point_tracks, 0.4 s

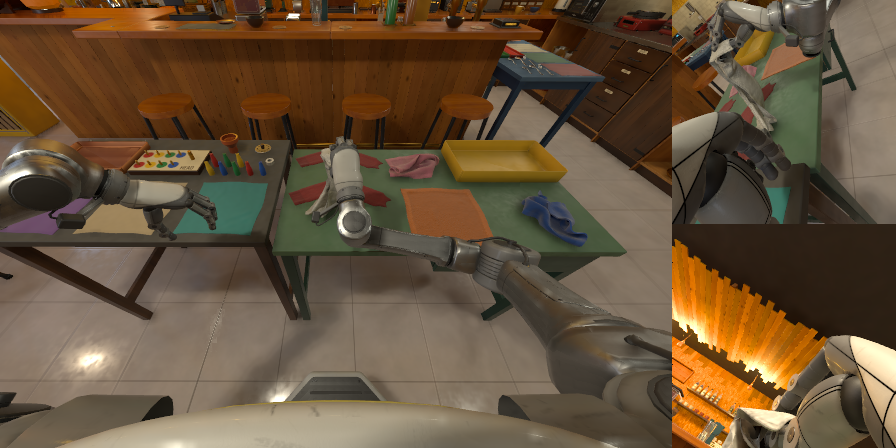R 0 -197 606, -11 -57 81, -3 -82 -58, 0, tips 17 40 135, 24 55 136, 6 55 137, -12 52 132. L -342 14 529, 0 64 77, -87 38 -32, 69, tips 12 -8 134, 25 -94 135, 7 -93 135, -11 -94 131. Base. Head 0 50. Camera 1415, 0 -64 -77
0: (340.6, 166.1, 0.508)
1: (335.0, 153.7, 0.611)
2: (334.7, 146.3, 0.600)
3: (0.017, 0.040, 0.135)
4: (0.024, 0.055, 0.136)
5: (0.006, 0.055, 0.137)
6: (-0.012, 0.052, 0.132)
10: (160.0, 190.7, 0.437)
11: (169.5, 236.3, 0.515)
12: (210.1, 221.6, 0.544)
13: (0.012, -0.008, 0.134)
14: (0.025, -0.094, 0.135)
15: (0.007, -0.093, 0.135)
16: (-0.011, -0.094, 0.131)
base: (0.000, 0.000, 0.000)
head: (-0.002, 0.871)

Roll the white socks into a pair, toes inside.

0: (338.6, 146.3, 0.484)
1: (332.2, 136.9, 0.588)
2: (331.8, 128.8, 0.576)
3: (0.019, 0.065, 0.125)
4: (0.022, 0.041, 0.130)
5: (0.006, 0.046, 0.132)
10: (159.9, 190.7, 0.437)
11: (169.4, 236.4, 0.515)
12: (210.0, 221.7, 0.543)
13: (0.011, -0.008, 0.134)
16: (-0.011, -0.095, 0.131)
